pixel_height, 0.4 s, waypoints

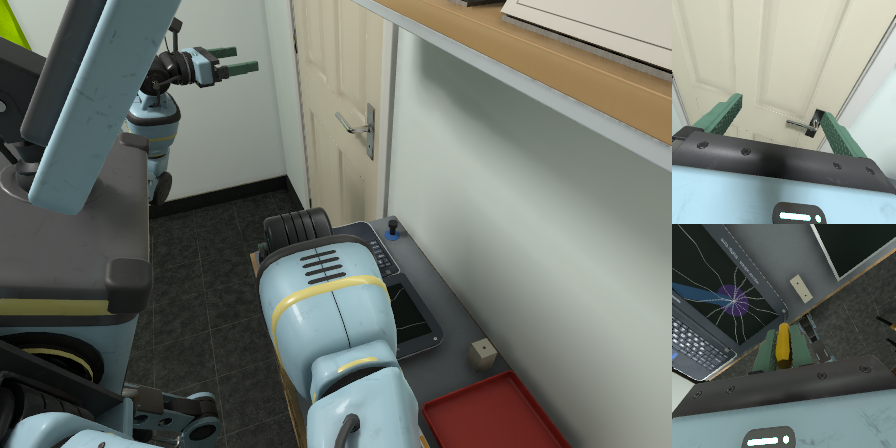R -53 519 340, 0 100 1, -9 1 -100, 19. L -231 308 970, 82 7 56, 56 2 -83, 110. Base. Camera 663, -2 65 76, 100 3 0

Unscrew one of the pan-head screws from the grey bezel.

R315347138501453500482 L241058355 B500500500
